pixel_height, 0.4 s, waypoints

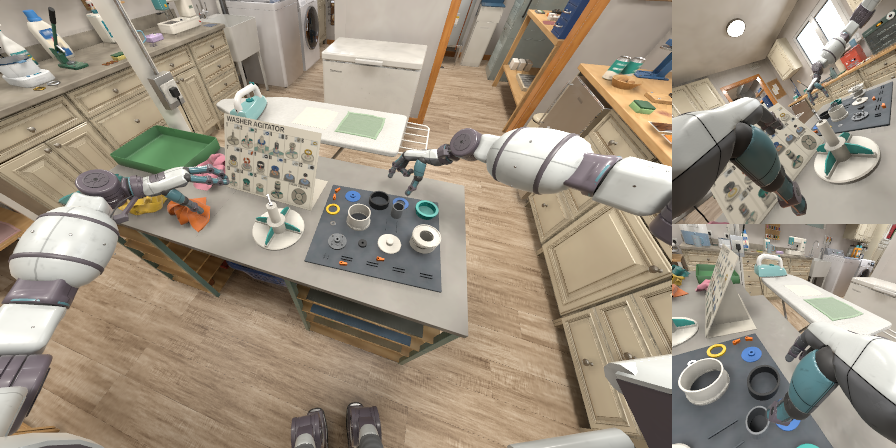R 243 575 645, -36 91 -17, -46 -2 89, 58, tips 22 5 154, 22 112 155, 9 54 93. L -413 527 527, 52 80 28, -70 60 -39, 119, tips 21 14 152, 30 -130 154, 6 -130 154. Base. Head -6 52. Camera 702, 0 79 61, 100 0 0

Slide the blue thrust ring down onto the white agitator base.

R413184103496512505494t500505500i500495500m500499501 L210194174500500500500t500500500i500500500m500500500 B500500500
